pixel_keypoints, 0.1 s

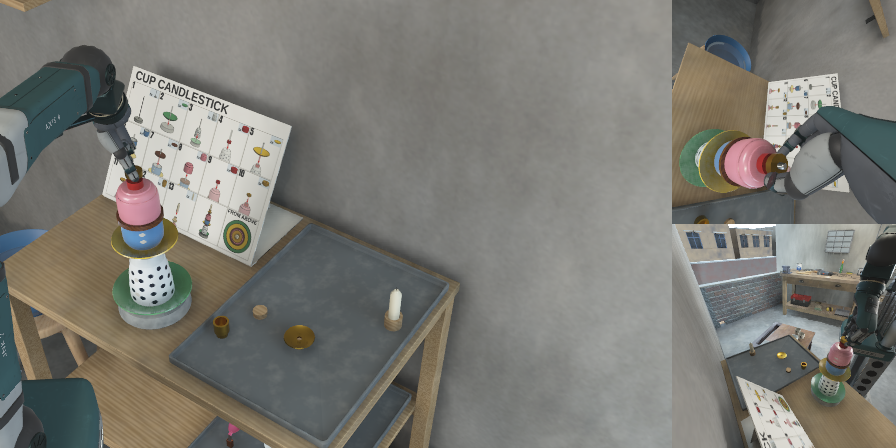R -346 -92 1346, 29 82 50, -30 -42 86, 13, tips 15 27 124, 15 67 125, 7 44 70. Base. Camera 1121, 3 -77 -64

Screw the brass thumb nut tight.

R289314506295420505300413497t501512497i501489497m500500497 B500500500
